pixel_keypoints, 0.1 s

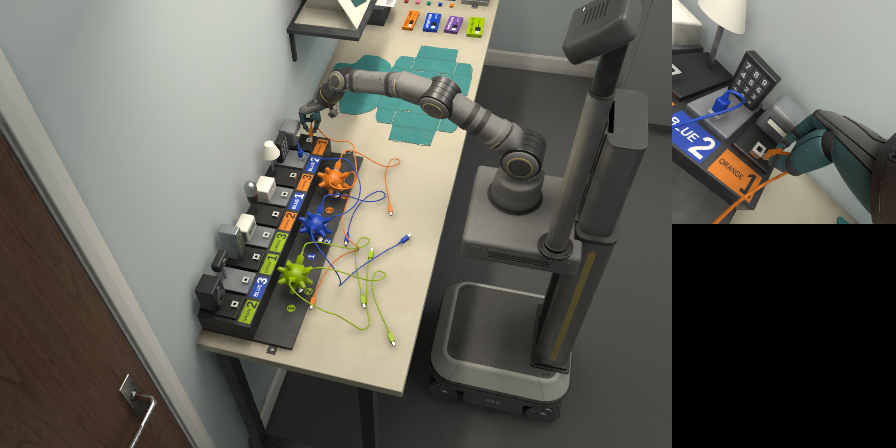R -76 -289 2034, 5 68 73, -96 -18 23, 1, tips 13 30 105, 13 50 106, 6 37 56. Base. Camera 1491, -7 -64 -77

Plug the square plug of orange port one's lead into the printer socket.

R471310499476358499472358498t500507498i501492497m500500500 B500500500
